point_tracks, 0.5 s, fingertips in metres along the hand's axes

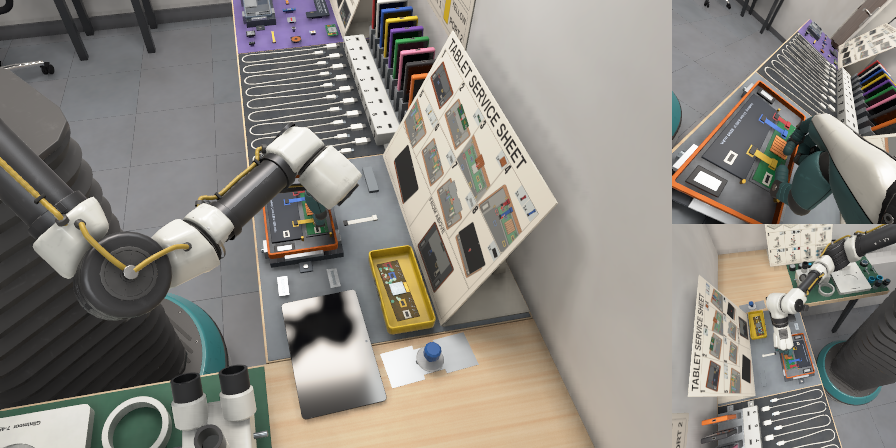R -35 -19 981, 2 64 77, -17 -76 63, 6, tips 18 32 106, 18 62 108, 6 43 73, -10 41 64, -22 41 58. Base. Camera 1541, -2 -64 -77
0: (312.8, 166.8, 0.888)
1: (317.1, 218.2, 0.973)
2: (315.1, 207.9, 0.989)
3 thumb: (0.018, 0.032, 0.106)
4 index: (0.018, 0.062, 0.108)
5 middle: (0.006, 0.043, 0.073)
6 ring: (-0.010, 0.041, 0.064)
7 little: (-0.022, 0.041, 0.058)
base: (0.000, 0.000, 0.000)

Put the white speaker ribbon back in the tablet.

0: (342.5, 170.3, 0.909)
1: (344.4, 220.7, 0.992)
2: (341.7, 210.3, 1.009)
3 thumb: (0.018, 0.031, 0.106)
4 index: (0.017, 0.063, 0.108)
5 middle: (0.006, 0.044, 0.073)
6 ring: (-0.010, 0.041, 0.066)
7 little: (-0.021, 0.040, 0.059)
